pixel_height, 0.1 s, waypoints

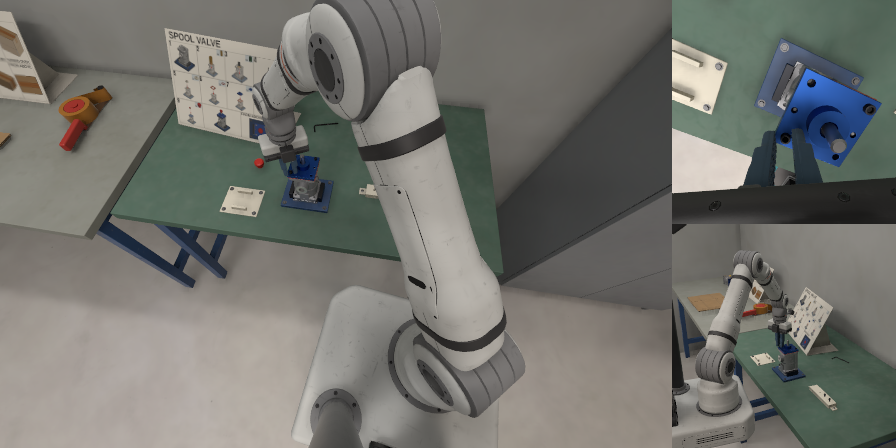R -126 610 496, 0 100 -1, 94 0 33, 15. Camera 767, 0 88 47, 100 0 0

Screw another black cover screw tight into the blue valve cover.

R289168158500530500485
